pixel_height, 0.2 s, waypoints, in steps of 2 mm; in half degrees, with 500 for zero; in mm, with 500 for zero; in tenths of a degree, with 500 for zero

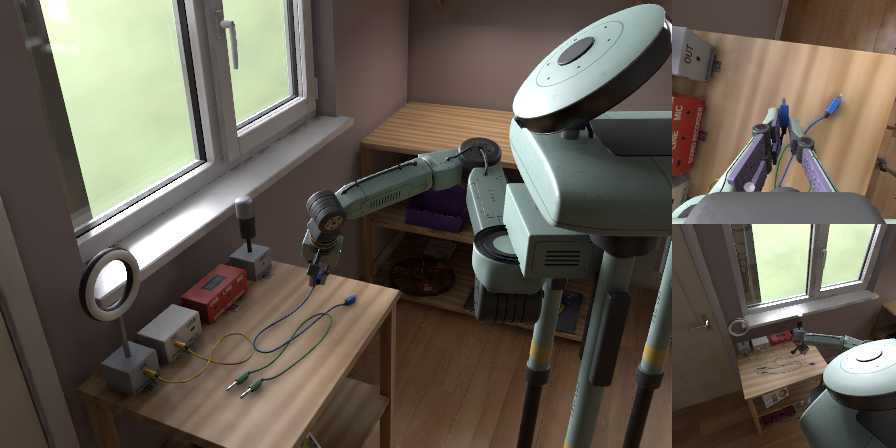R -69 813 1264, -12 92 38, 96 21 -20, 11. Base. Camera 1664, -2 47 88, 100 3 0

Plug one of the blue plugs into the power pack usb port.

R292279436488426540490 B500500500
